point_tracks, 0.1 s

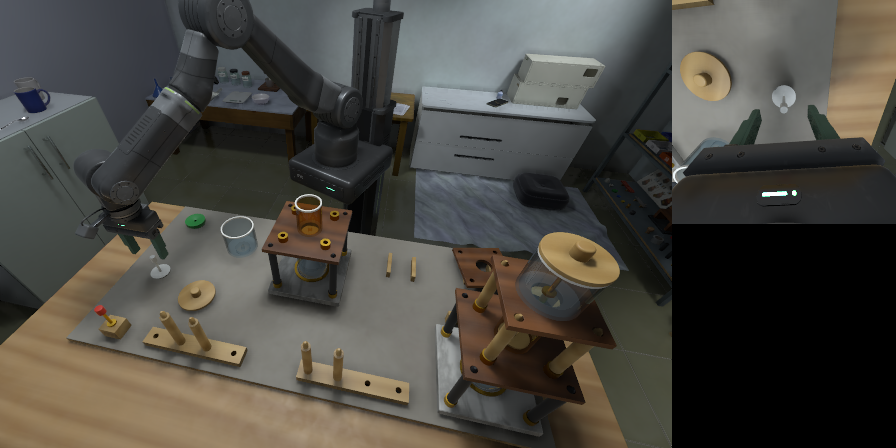R -455 65 747, -2 74 68, -98 -15 14, 67. Base. Camera 655, 2 -74 -67
0: (125.8, 212.1, 0.666)
1: (163.8, 252.6, 0.741)
2: (131.8, 246.8, 0.754)
base: (0.000, 0.000, 0.000)

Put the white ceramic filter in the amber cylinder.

0: (128.6, 216.3, 0.675)
1: (160.0, 254.9, 0.752)
2: (139.7, 251.2, 0.760)
